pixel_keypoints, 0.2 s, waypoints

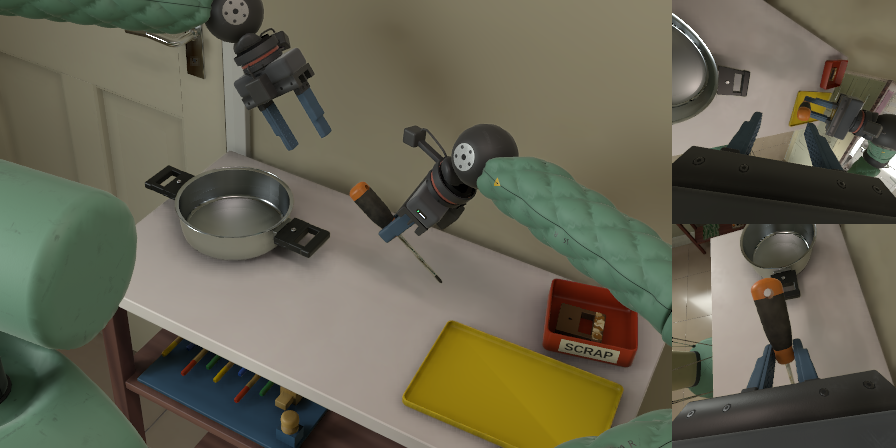R 86 5 1318, -54 45 71, 47 -54 70, 25. L -45 -135 1326, 50 82 28, 73 -22 -65, 60. Base. Camera 972, 4 -78 -62

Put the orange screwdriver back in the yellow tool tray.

R632468484586543492591532479 L421240494482333494445357494 B500500500
